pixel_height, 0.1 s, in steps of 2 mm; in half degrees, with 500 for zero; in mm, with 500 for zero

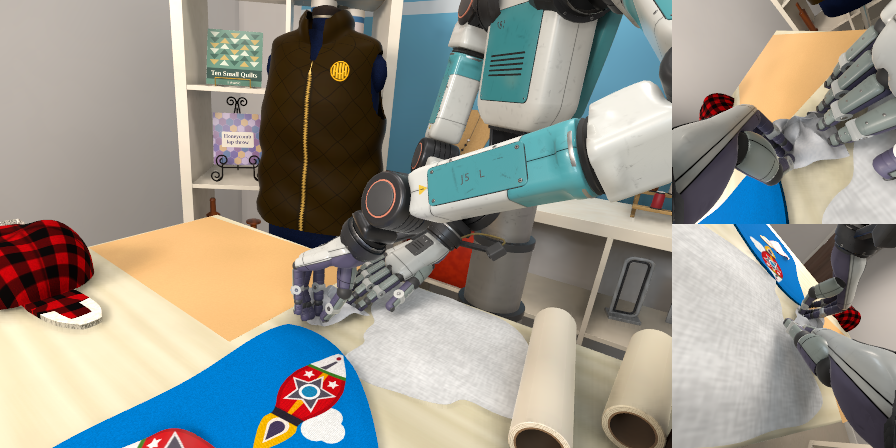R 134 361 623, -12 99 10, -90 -6 -43, 25, tips 55 104 75, 26 138 94, 3 149 98, -18 141 93, -39 120 81. L -2 327 539, -10 99 -13, 77 -1 -64, 4, tips 15 -40 120, 21 -58 122, 4 -59 123, -12 -55 120, -28 -57 108. Camera 1122, 2 32 95, 100 -6 0

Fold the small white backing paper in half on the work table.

R394311377503499495496t500500500i503499502m503494506r500501500 L322315394499500499503t500502501i501498500m500501500r500500500l500500500
